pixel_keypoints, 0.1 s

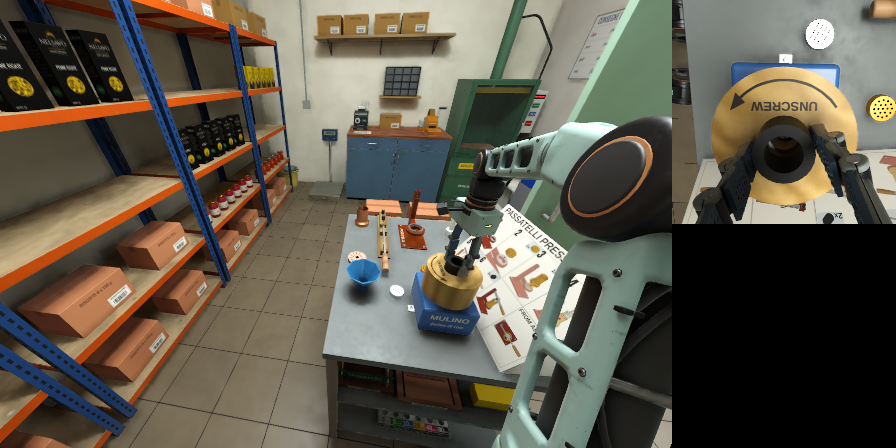R 343 107 635, 0 84 54, -14 -54 83, 56. Base. Head 12 33. Camera 1467, 0 -84 -55

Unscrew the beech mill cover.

R633502498628570492610540504 B500500500
